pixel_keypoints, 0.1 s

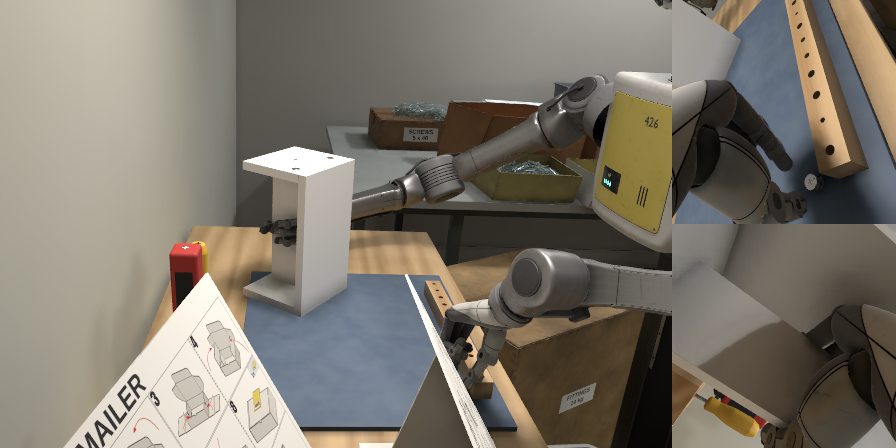R -122 21 1220, -68 25 -69, 73 29 -62, 19, tips 15 25 131, 24 66 131, 5 55 130, -11 64 130. L 192 231 950, -27 94 23, 37 32 -87, 11, tips 15 -31 135, 17 -70 135, 6 -47 81, -11 -43 71. Base. Camera 590, 6 -94 -35

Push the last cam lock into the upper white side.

R480495501434514497442520505t493542484i499488497m500493498r500498499 L648617500629730500618714500t500501499i500500500m500500500r500500500 B500500500
